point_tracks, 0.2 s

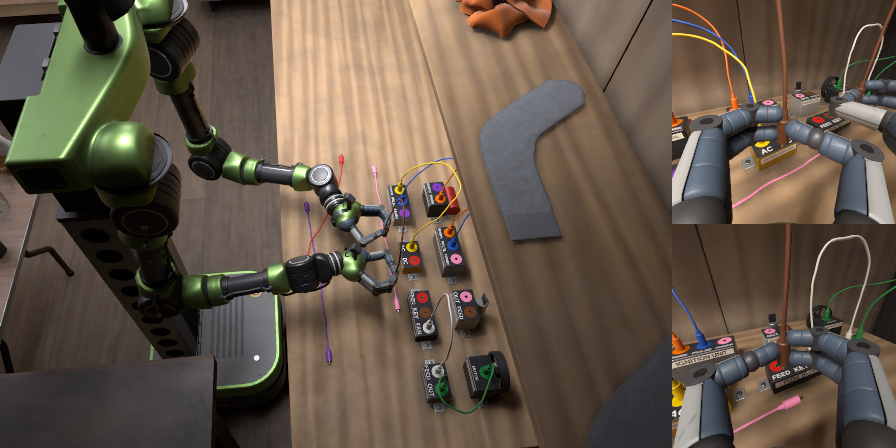R 153 130 1306, 95 27 -16, -31 74 -60, 5, tips 0 -12 127, 12 10 130, -12 10 130. L 135 20 1391, 90 37 -23, -44 78 -45, 3, tips 0 10 124, 12 -9 130, -12 -11 130. Base. Camera 1284, 0 -57 -82
0: (350.7, 262.2, 1.325)
1: (398.8, 272.0, 1.314)
2: (396.3, 280.4, 1.298)
3: (0.000, -0.012, 0.127)
4: (0.012, 0.010, 0.130)
5: (-0.012, 0.010, 0.130)
10: (345.2, 213.8, 1.419)
11: (385.1, 234.3, 1.385)
12: (388.6, 227.4, 1.396)
13: (0.000, 0.010, 0.124)
14: (0.012, -0.009, 0.130)
15: (-0.012, -0.011, 0.130)
base: (0.000, 0.000, 0.000)

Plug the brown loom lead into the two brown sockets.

0: (365.7, 267.4, 1.322)
1: (413.8, 278.5, 1.310)
2: (411.9, 285.1, 1.298)
3: (0.000, 0.003, 0.118)
4: (0.012, -0.005, 0.119)
5: (-0.012, -0.005, 0.119)
10: (345.3, 213.9, 1.419)
11: (385.5, 234.0, 1.386)
12: (388.5, 227.9, 1.395)
13: (0.000, -0.010, 0.109)
14: (0.012, 0.010, 0.116)
15: (-0.012, 0.010, 0.116)
